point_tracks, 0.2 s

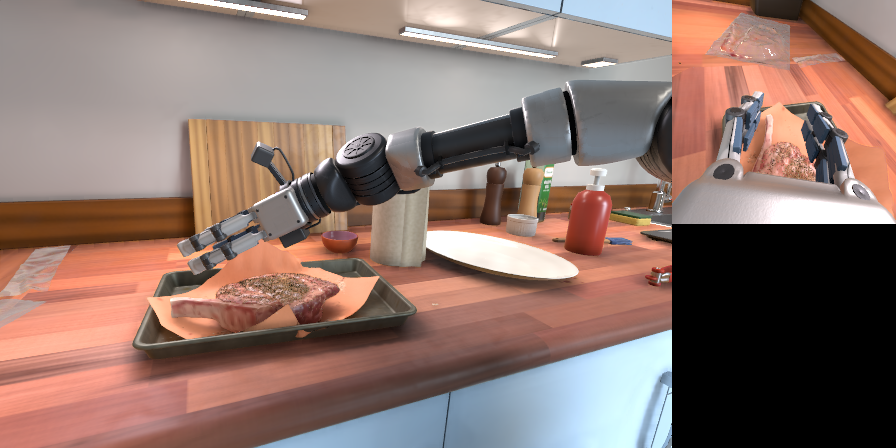R -185 32 515, -89 40 20, 11 -23 97, 65. Camera 285, 3 -97 -24
0: (279.7, 211.3, 0.491)
1: (195.0, 254.1, 0.473)
2: (221.7, 237.0, 0.556)

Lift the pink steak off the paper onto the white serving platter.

0: (279.7, 218.0, 0.493)
1: (195.4, 260.8, 0.476)
2: (222.0, 242.9, 0.558)
